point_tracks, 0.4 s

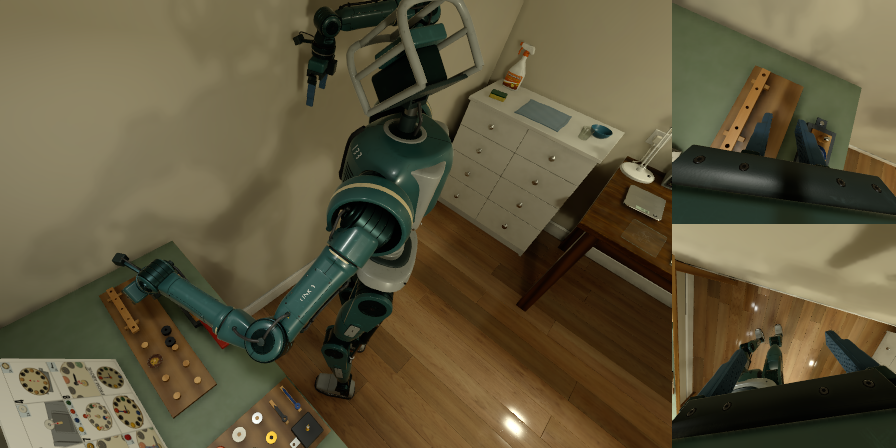R -62 -412 1104, -19 63 75, 29 -70 66, 110. L -524 169 953, -58 25 77, 56 -57 60, 33. Base. Camera 1810, 11 -67 -73
0: (321.3, 54.0, 1.014)
1: (308.4, 101.7, 1.061)
2: (321.8, 82.9, 1.147)
10: (149.5, 279.8, 0.860)
11: (150.5, 278.8, 0.969)
12: (133.1, 292.0, 0.937)
base: (0.000, 0.000, 0.000)

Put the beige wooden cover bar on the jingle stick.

0: (321.3, 54.0, 1.014)
1: (308.4, 101.6, 1.061)
2: (321.8, 82.9, 1.147)
10: (116.2, 302.3, 0.838)
11: (126.4, 295.9, 0.953)
12: (105.7, 307.4, 0.924)
